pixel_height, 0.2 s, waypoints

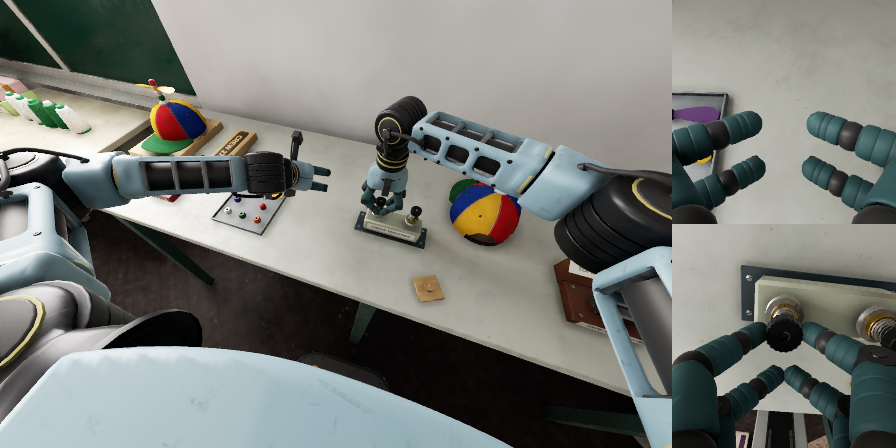R 111 433 364, 0 100 0, 97 0 -22, 21, tips 19 -18 131, 19 19 131, -19 7 127, -19 -7 127. L -71 417 458, 24 66 71, 95 -1 -32, 26, tips 19 21 109, 19 -21 109, -19 -21 109, -19 21 109. Base. Head 17 54. Camera 542, 0 81 58, 100 0 0

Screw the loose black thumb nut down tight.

R375203110500576501485t500508497i500488496m500499500r500501500 L309174126500500500501t500500500i500500501m500500500r500500500 B500500500 E500499
